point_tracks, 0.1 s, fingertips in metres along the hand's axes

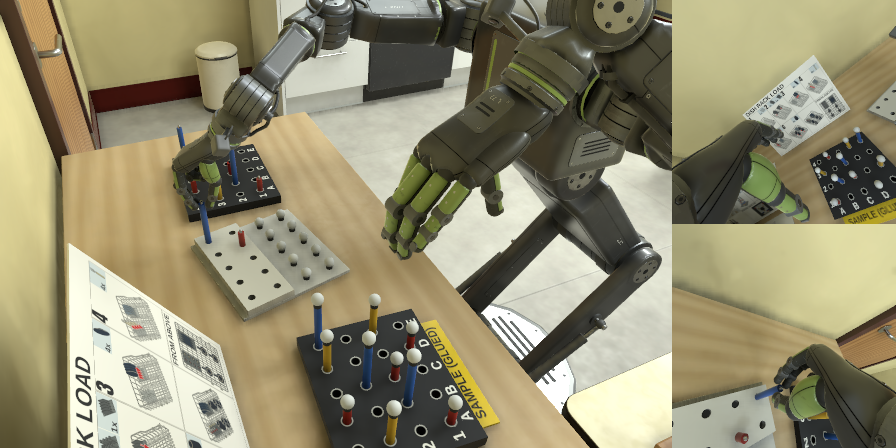R -245 -42 964, 0 79 61, -99 -8 10, 11, tips 15 33 124, 24 58 126, 7 60 125, -9 40 66, -22 40 59. L 109 -5 526, 0 79 61, 93 -23 30, 96, tips 15 12 123, 21 -106 124, 4 -106 125, -13 -107 122, -28 -104 102. Base. Camera 678, 0 -79 -61
0: (189.4, 141.9, 0.891)
1: (208.9, 200.6, 0.963)
2: (192.6, 199.4, 0.966)
3 thumb: (0.015, 0.033, 0.124)
4 index: (0.024, 0.058, 0.126)
5 middle: (0.007, 0.060, 0.125)
6 ring: (-0.009, 0.040, 0.066)
7 little: (-0.022, 0.040, 0.059)
10: (462.3, 106.3, 0.453)
11: (493.3, 204.9, 0.543)
12: (392.4, 231.5, 0.509)
13 thumb: (0.015, 0.012, 0.123)
14 index: (0.021, -0.106, 0.124)
15 middle: (0.004, -0.106, 0.125)
16 ring: (-0.013, -0.107, 0.122)
17 little: (-0.028, -0.104, 0.102)
base: (0.000, 0.000, 0.000)

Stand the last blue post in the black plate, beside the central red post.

0: (190.0, 145.3, 0.894)
1: (207.2, 203.3, 0.967)
2: (195.5, 202.5, 0.969)
3 thumb: (0.015, 0.037, 0.124)
4 index: (0.024, 0.052, 0.126)
5 middle: (0.007, 0.055, 0.125)
10: (462.1, 105.9, 0.453)
11: (493.3, 204.6, 0.544)
12: (392.3, 231.2, 0.509)
